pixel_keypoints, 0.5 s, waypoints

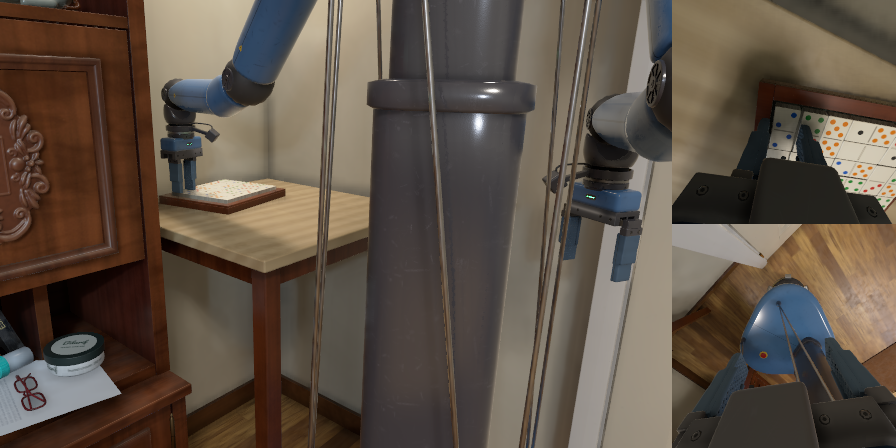R 409 61 816, -2 97 26, 36 25 -90, 94. L -381 -94 1285, -2 97 26, 46 -22 86, 34. Base. Camera 1078, 2 -96 -26

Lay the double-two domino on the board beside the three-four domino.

L333357463352428477320436451 B500500500
